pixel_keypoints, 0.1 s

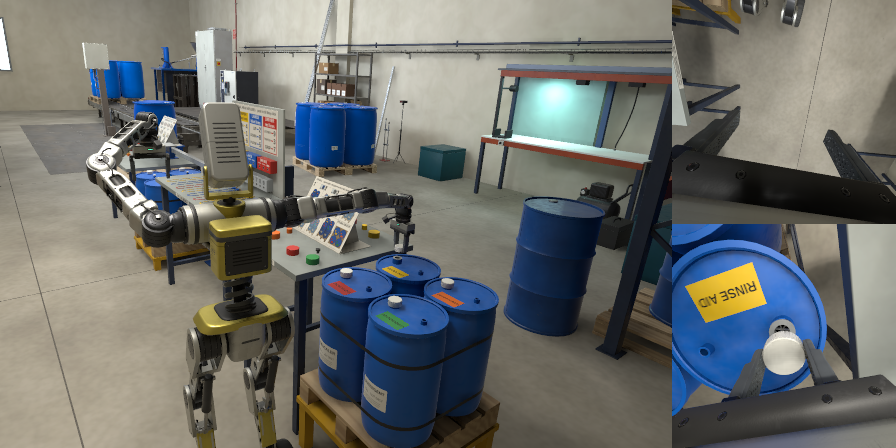R 285 100 2020, -4 95 32, -54 -29 79, 49. L -704 -182 1748, -5 95 32, -87 12 -48, 110. Base. Camera 804, 4 -95 -32

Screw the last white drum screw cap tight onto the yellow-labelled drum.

R563500499565541502556536496 L313381500298429500333426500
